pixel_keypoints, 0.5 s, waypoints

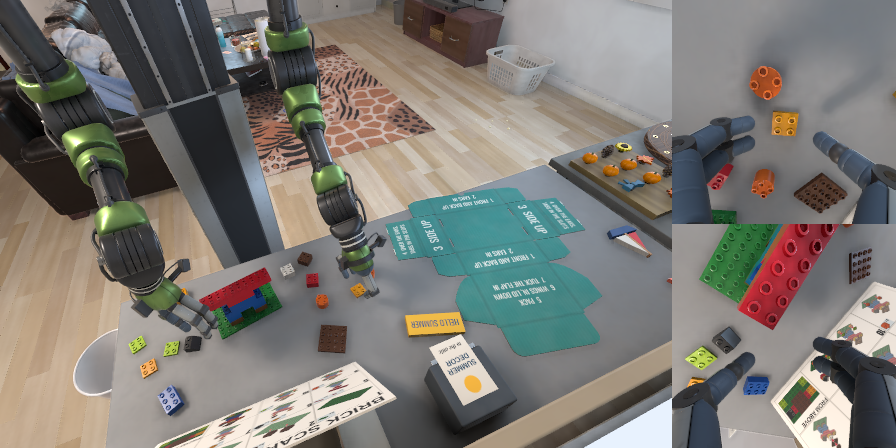R -292 217 669, 43 74 52, 85 -12 -52, 63, tips 0 -41 145, 12 39 146, -12 39 146. L 57 153 815, 7 68 73, 53 59 -60, 60, tips 0 39 138, 12 -38 139, -12 -38 139. Base. Camera 735, -6 -68 -73

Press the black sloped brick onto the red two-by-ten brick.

R325618546349643574350692546t500500500i500500500m500500500 L520545500529603503513574497t500500500i500500500m500500500 B500500500
